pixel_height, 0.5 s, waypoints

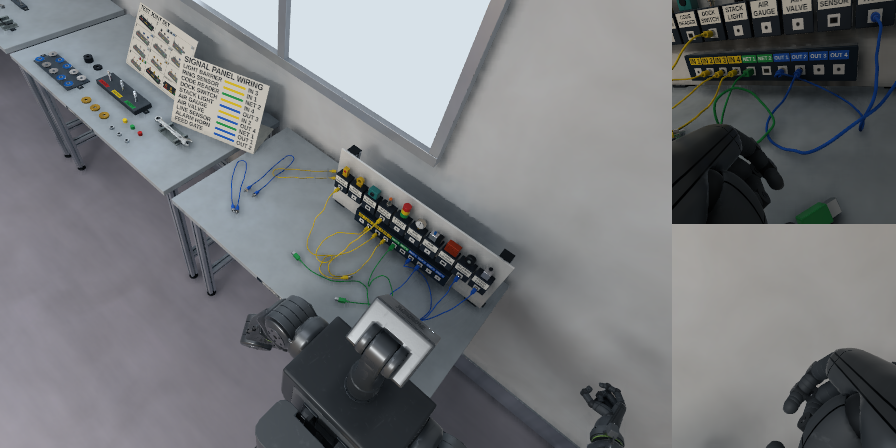R 762 1002 327, -21 26 94, 98 0 22, 14, tips 14 21 90, 15 58 92, 5 36 63, -8 34 55, -18 33 50. L 337 1351 563, 59 81 7, -4 11 -99, 16, tips 12 -19 90, 14 -58 91, 5 -37 62, -9 -33 56, -18 -33 50. Base. Camera 1390, 10 79 60, 99 -13 0

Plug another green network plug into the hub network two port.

R592383388500500500501t500499500m500500500r500500500l500500500 L378333070487496500499t502498501i501500500m500500499r500500500l500500500 B500500500
